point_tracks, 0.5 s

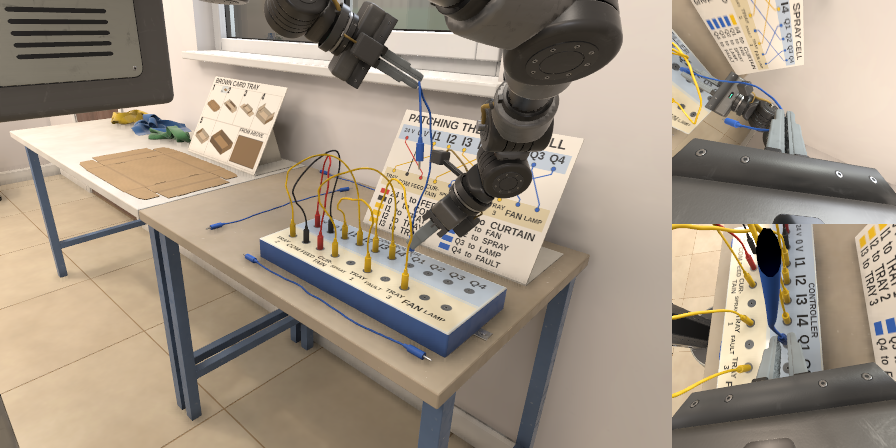R 147 28 852, -53 56 64, 57 -33 75, 11. L 119 -228 728, 85 39 36, 51 -79 -35, 2. Base. Camera 1208, 1 -92 -40
0: (462.1, 199.8, 0.775)
1: (412.0, 241.5, 0.840)
2: (419.5, 235.5, 0.864)
10: (346.9, 35.8, 0.684)
11: (415.5, 70.5, 0.724)
12: (407.4, 83.2, 0.732)
base: (0.000, 0.000, 0.000)

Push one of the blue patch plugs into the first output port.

0: (459.8, 215.0, 0.785)
1: (411.9, 253.5, 0.855)
2: (416.7, 249.4, 0.870)
10: (330.4, 67.1, 0.709)
11: (397.2, 99.6, 0.749)
12: (390.4, 110.5, 0.756)
